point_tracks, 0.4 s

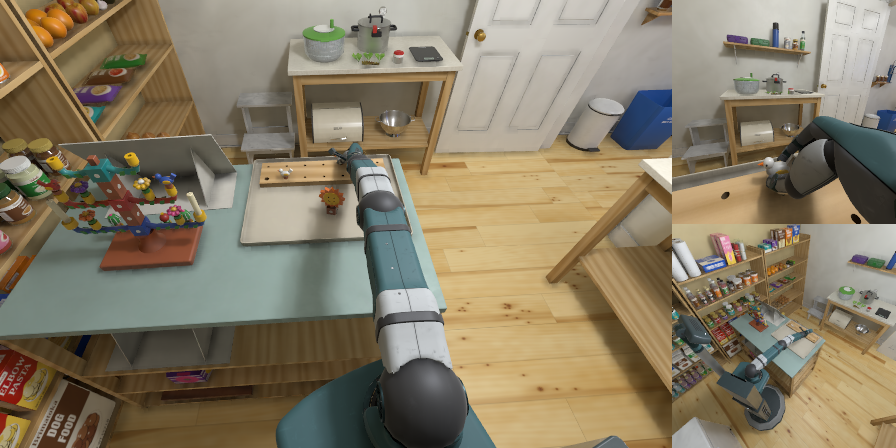R 23 -248 1184, -48 11 87, 55 -74 40, 9, tips 15 29 125, 15 63 126, 6 44 74. Base. Head -23 49. Camera 776, 0 -66 -75
0: (358.3, 147.5, 1.080)
1: (339.0, 160.2, 1.178)
2: (343.1, 155.2, 1.190)
3: (0.015, 0.029, 0.125)
4: (0.015, 0.063, 0.126)
5: (0.006, 0.044, 0.074)
base: (0.000, 0.000, 0.000)
head: (-0.399, 0.850)

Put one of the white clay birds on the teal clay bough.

0: (358.3, 146.5, 1.077)
1: (339.6, 158.6, 1.177)
2: (342.5, 155.1, 1.185)
3: (0.016, 0.037, 0.122)
4: (0.016, 0.055, 0.123)
5: (0.006, 0.044, 0.072)
